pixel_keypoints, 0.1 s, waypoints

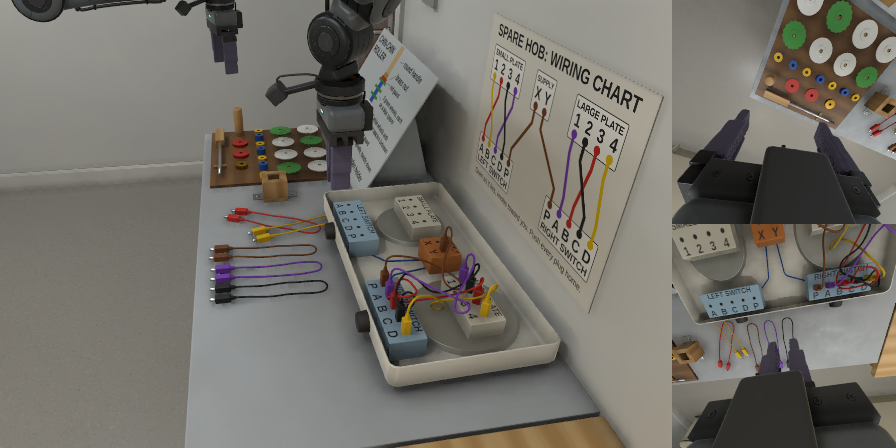R 3 -71 826, -1 84 54, 22 53 -82, 17. L -263 -384 1294, -1 84 54, 42 49 -76, 94. Base. Camera 589, 1 -84 -54

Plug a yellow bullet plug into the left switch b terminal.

R503316502 L384178501 B556640536
